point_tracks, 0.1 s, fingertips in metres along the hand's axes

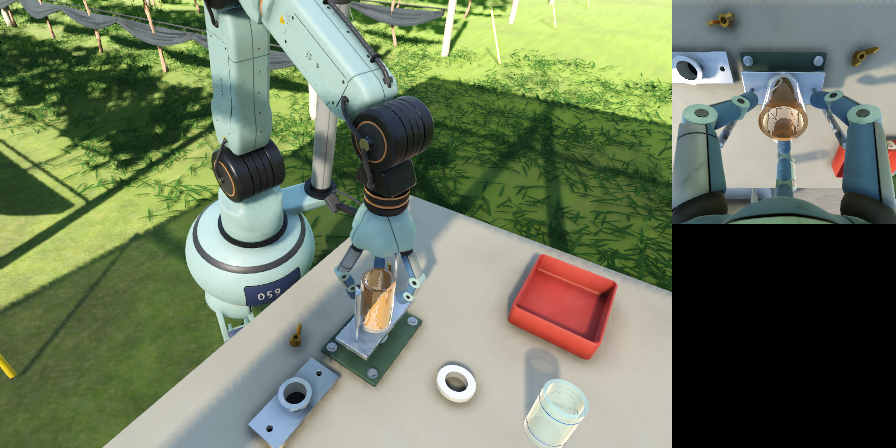R 67 92 620, 0 80 60, 92 -23 31, 67, tips 0 -41 146, 36 21 147, -36 21 147. Camera 581, 0 -80 -60
0: (383.0, 220.7, 0.548)
1: (352.2, 289.9, 0.607)
2: (401.7, 274.4, 0.634)
3 thumb: (0.000, -0.041, 0.146)
4 index: (0.036, 0.021, 0.147)
5 middle: (-0.036, 0.021, 0.147)

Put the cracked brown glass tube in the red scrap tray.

0: (382.6, 222.5, 0.551)
1: (354.8, 290.4, 0.612)
2: (398.9, 276.5, 0.635)
3 thumb: (0.000, -0.036, 0.146)
4 index: (0.031, 0.019, 0.147)
5 middle: (-0.033, 0.018, 0.147)
